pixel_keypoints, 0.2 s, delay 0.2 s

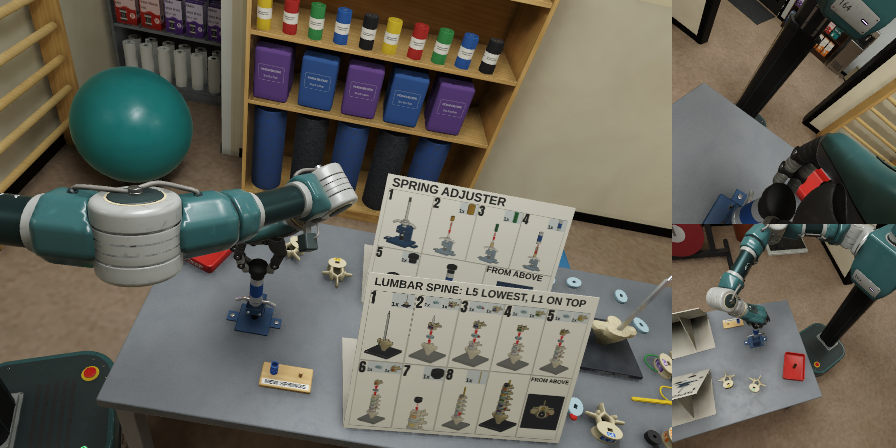R -145 78 874, -16 73 67, -98 -19 -3, 28, tips 15 25 124, 23 68 125, 5 68 125, -10 43 56, -22 42 51. Base. Camera 846, 16 -72 -67

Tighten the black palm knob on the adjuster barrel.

R426493500427571489419553512t506540482i498478493m501480491r500500500l501499501 B500500500
